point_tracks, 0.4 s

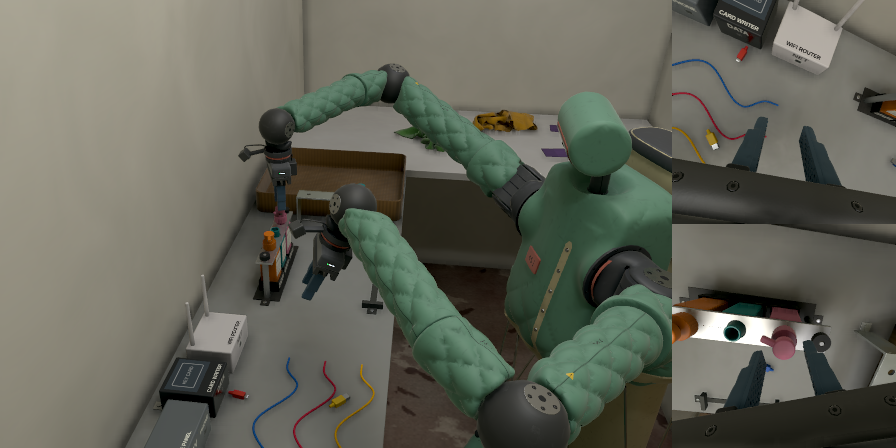R -147 -60 1648, -1 87 50, -23 -49 84, 42. L -55 126 1273, -42 76 50, -2 -56 83, 37. Camera 948, 0 -87 -50
0: (277.2, 158.2, 1.588)
1: (280.9, 205.7, 1.622)
2: (277.4, 194.9, 1.674)
10: (332.4, 241.3, 1.213)
11: (307.9, 276.6, 1.296)
12: (307.4, 294.5, 1.249)

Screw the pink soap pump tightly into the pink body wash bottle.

0: (277.5, 163.5, 1.595)
1: (284.7, 210.0, 1.632)
2: (274.2, 200.4, 1.678)
10: (332.4, 241.3, 1.213)
11: (307.8, 276.6, 1.296)
12: (307.3, 294.5, 1.249)
